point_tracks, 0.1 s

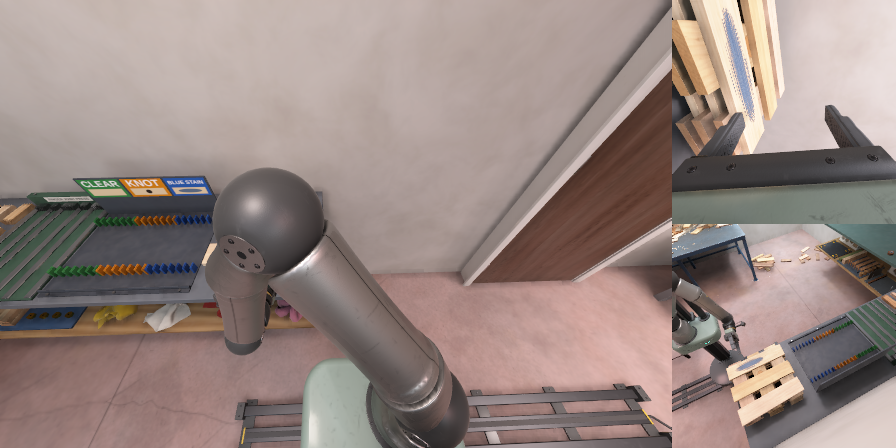R -180 95 649, 3 -59 81, 0 -81 -59, 96. Base. Camera 739, 0 -67 -74
0: (259.2, 291.3, 0.552)
1: (274.8, 270.1, 0.683)
2: (268.3, 240.7, 0.614)
base: (0.000, 0.000, 0.000)

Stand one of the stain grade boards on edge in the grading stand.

0: (262.5, 297.2, 0.564)
1: (275.0, 274.2, 0.694)
2: (267.8, 246.7, 0.623)
